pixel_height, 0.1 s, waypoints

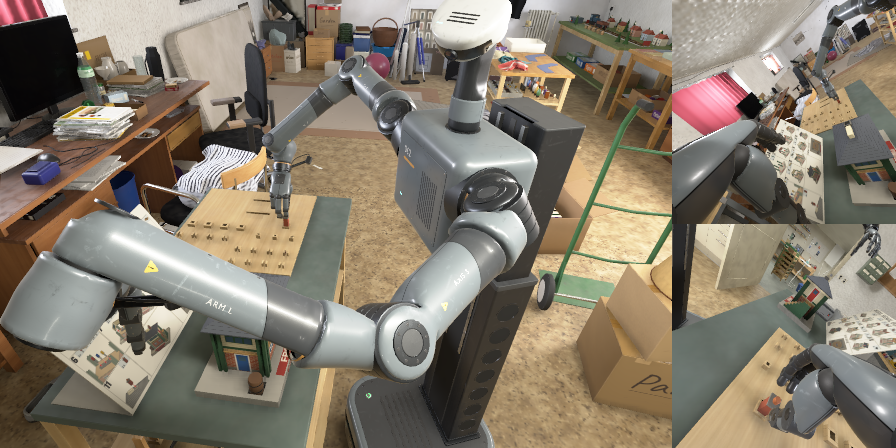R -169 753 1169, 0 100 -1, -11 -1 -99, 31, tips 16 23 123, 26 70 124, 6 70 124, -13 40 67. L -283 425 403, -10 96 24, 34 26 -90, 96, tips 17 13 122, 29 -106 123, 6 -107 125, -18 -107 121. Base. Camera 829, 1 57 82, 100 -1 0

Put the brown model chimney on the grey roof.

R285216053500500499499t500500500i500500500m500500500r500500499 L135307403500499499500 B500500500
